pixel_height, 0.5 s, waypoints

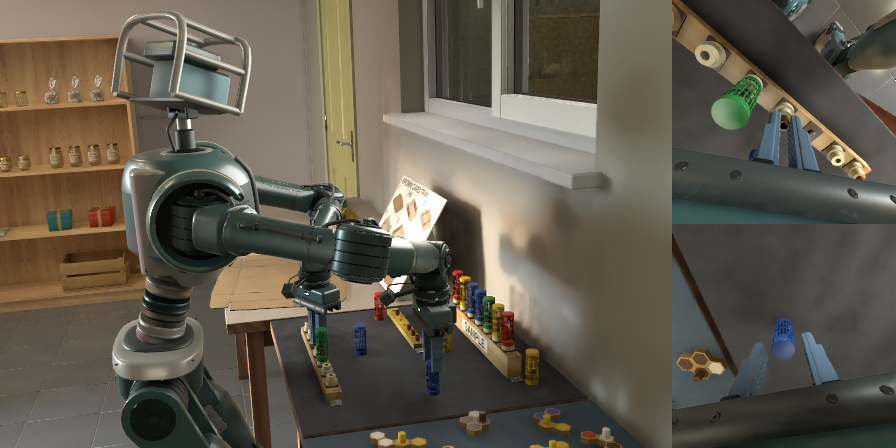R 159 601 1360, 0 100 0, -18 0 98, 41. L -68 609 1523, 0 100 1, -63 -1 77, 10. Base. Camera 670, -1 23 97, 100 5 0

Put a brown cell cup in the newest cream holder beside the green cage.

R432362063500500500500 L317341050500500500498 B500500500
